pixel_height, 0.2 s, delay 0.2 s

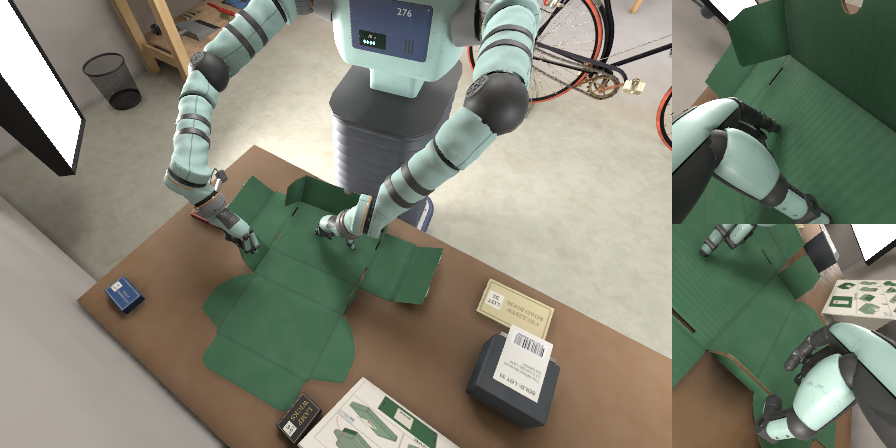R -243 689 405, -7 99 -15, 85 -2 -53, 18, tips 14 18 91, 14 60 92, 5 37 62. L -39 744 456, 0 100 0, 89 0 -46, 61, tips 13 11 103, 13 -89 104, 5 -37 62. Base. Camera 761, -4 83 56, 100 5 0

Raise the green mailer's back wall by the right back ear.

R247254045500500500501t500500500i500500500m500500500 L334242000500498500499t500500500i500500500m500500500 B500500500
